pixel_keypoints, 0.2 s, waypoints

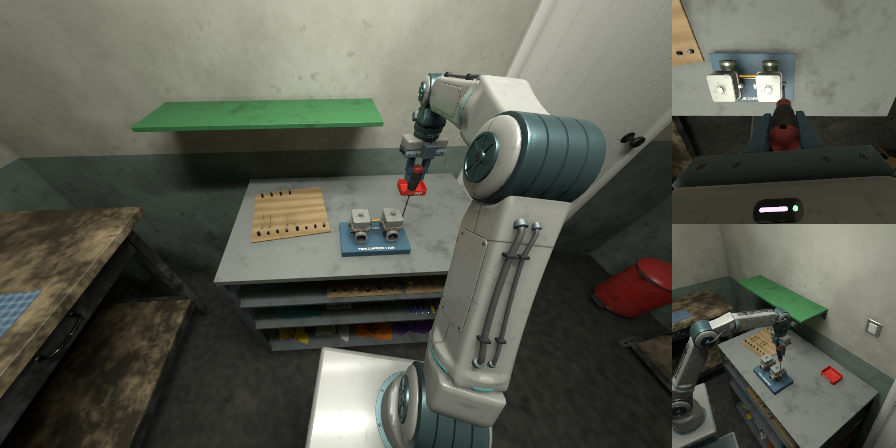R 234 -142 668, 0 72 69, 99 -10 10, 31. Camera 671, 0 -69 -72

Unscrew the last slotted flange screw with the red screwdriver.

R587369511570428508583427506
